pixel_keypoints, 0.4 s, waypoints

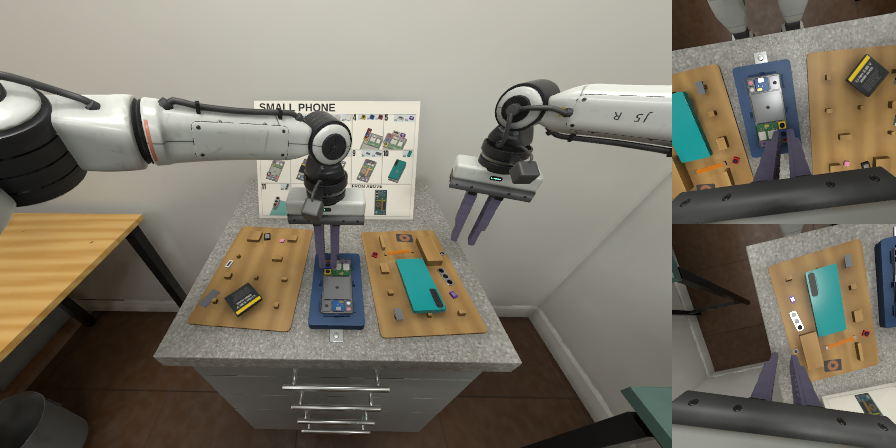R 274 26 515, -1 76 65, -93 -24 27, 22. L -17 77 505, 0 76 65, -100 -2 2, 12. Base. Head 0 40. Camera 418, 0 -77 -64

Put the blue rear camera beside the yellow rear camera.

R649445500 L490484497482552497501552497 B500500500 E501500
